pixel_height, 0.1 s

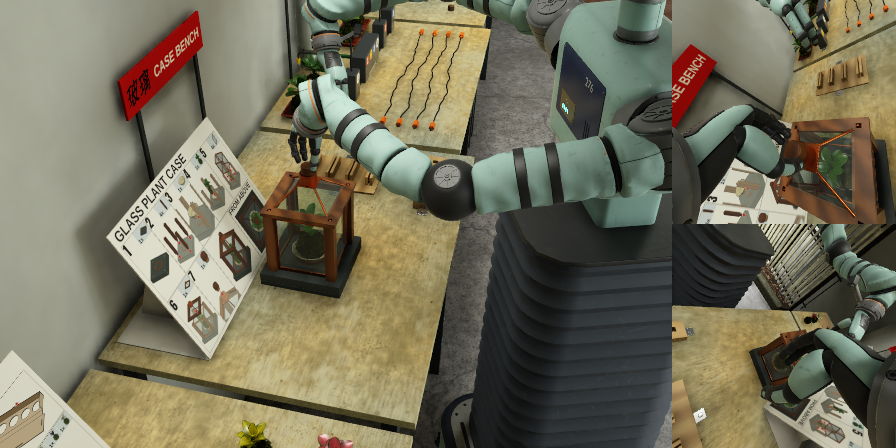R -14 742 1386, -3 100 -1, 20 0 -98, 44, tips 13 11 104, 18 67 105, 3 67 106. L -72 748 1172, 0 100 -1, 48 -1 -88, 32, tips 12 -17 104, 18 -61 105, 3 -61 105. Base. Camera 1007, -1 61 79, 100 2 0

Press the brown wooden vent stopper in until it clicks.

R337104265t500500500m500499500 L307156270501500500490t500495500i500505500m500505500
